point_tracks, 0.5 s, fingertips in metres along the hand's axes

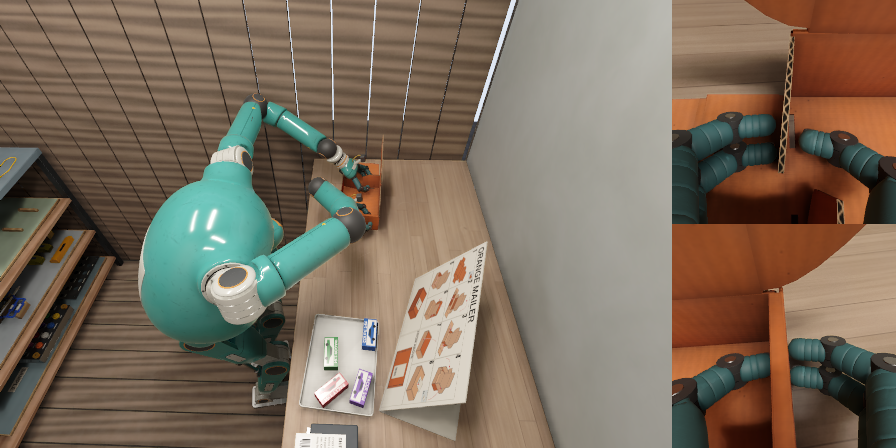R 122 1 1327, 76 51 41, -14 73 -66, 9, tips 0 -15 130, 12 11 131, -12 11 131. L 135 -155 1485, 71 53 46, -15 76 -63, 16, tips 0 20 130, 12 -14 130, -12 -12 129. Base. Camera 1030, -1 -66 -75
0: (343.9, 205.4, 1.278)
1: (369.4, 220.2, 1.337)
2: (368.7, 226.2, 1.317)
3 thumb: (0.000, -0.015, 0.130)
4 index: (0.012, 0.011, 0.131)
5 middle: (-0.012, 0.011, 0.131)
10: (347.8, 166.2, 1.430)
11: (368.3, 187.3, 1.474)
12: (369.1, 181.1, 1.497)
13 thumb: (0.000, 0.020, 0.130)
14 index: (0.012, -0.014, 0.130)
15 middle: (-0.012, -0.012, 0.129)
base: (0.000, 0.000, 0.000)

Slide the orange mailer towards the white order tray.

0: (343.9, 205.9, 1.279)
1: (369.4, 221.4, 1.334)
2: (369.0, 225.5, 1.321)
3 thumb: (0.000, -0.009, 0.126)
4 index: (0.012, 0.005, 0.129)
5 middle: (-0.012, 0.005, 0.129)
10: (347.8, 166.5, 1.431)
11: (368.0, 190.2, 1.466)
12: (369.5, 178.7, 1.508)
13 thumb: (0.000, 0.029, 0.130)
14 index: (0.012, -0.027, 0.130)
15 middle: (-0.012, -0.041, 0.129)
